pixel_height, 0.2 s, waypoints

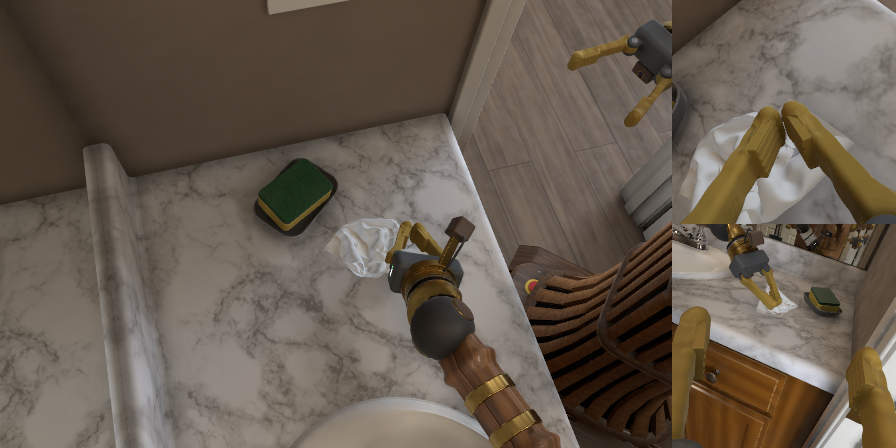R 396 701 538, -83 8 -55, -55 1 84, 100. L 130 809 360, -5 58 81, 98 17 -7, 1. Camera 841, 3 91 42, 100 -3 0

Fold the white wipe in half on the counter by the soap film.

R604087140500500500500 L415230034499473506499
